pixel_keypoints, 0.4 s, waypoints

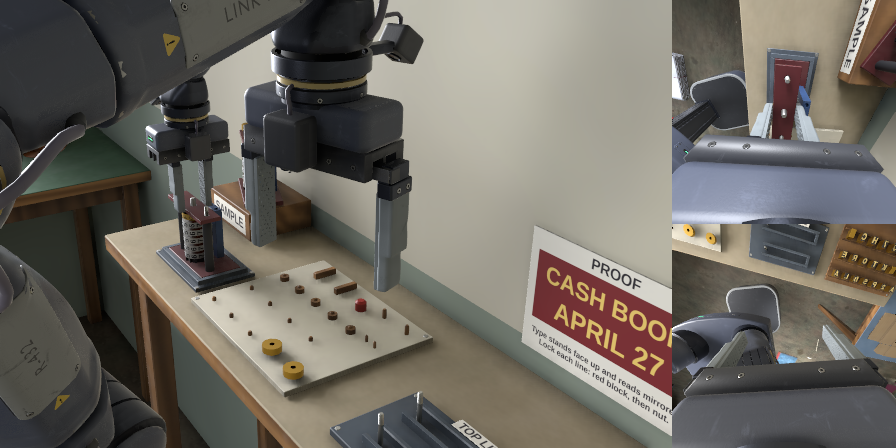R -11 19 616, -1 91 40, 78 25 -56, 110. L -216 -36 1220, 0 91 41, 84 -22 50, 32. Camera 567, 0 -91 -41

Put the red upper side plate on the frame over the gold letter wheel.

R485306500423503500555573500 L351349500377456503336470497
